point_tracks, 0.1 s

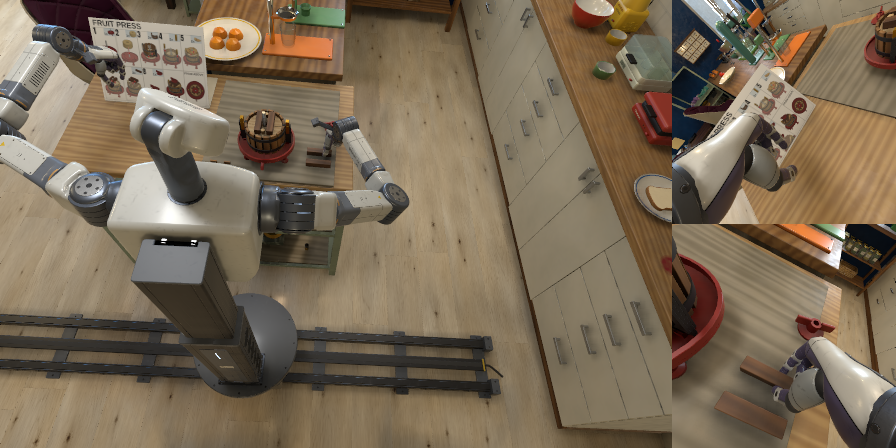R -43 -282 1497, -34 61 72, 3 -75 66, 8, tips 15 30 124, 15 63 125, 7 44 66, -10 40 58, -21 41 53. L -721 -474 1270, -8 51 86, -51 72 -47, 16, tips 15 -25 124, 15 -69 126, 6 -44 74, -10 -40 66, -21 -39 59. Base. Camera 2023, 8 -51 -86
0: (334.4, 125.6, 1.411)
1: (323.7, 152.4, 1.488)
2: (324.1, 147.9, 1.506)
3: (0.015, 0.030, 0.124)
4: (0.015, 0.063, 0.125)
5: (0.007, 0.044, 0.066)
6: (-0.010, 0.040, 0.058)
7: (-0.021, 0.041, 0.053)
10: (99.0, 45.7, 1.167)
11: (111.0, 81.7, 1.262)
12: (119.5, 75.8, 1.279)
13: (0.015, -0.025, 0.124)
14: (0.015, -0.069, 0.126)
15: (0.006, -0.044, 0.074)
16: (-0.010, -0.040, 0.066)
17: (-0.021, -0.039, 0.059)
base: (0.000, 0.000, 0.000)

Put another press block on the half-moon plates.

0: (334.7, 122.3, 1.399)
1: (323.9, 148.9, 1.478)
2: (324.2, 145.6, 1.492)
3: (0.016, 0.040, 0.122)
4: (0.017, 0.053, 0.122)
5: (0.007, 0.044, 0.065)
6: (-0.010, 0.041, 0.057)
7: (-0.021, 0.041, 0.052)
10: (99.0, 45.7, 1.167)
11: (111.1, 81.7, 1.262)
12: (119.5, 75.8, 1.279)
13: (0.014, -0.025, 0.124)
15: (0.006, -0.043, 0.074)
17: (-0.021, -0.039, 0.060)
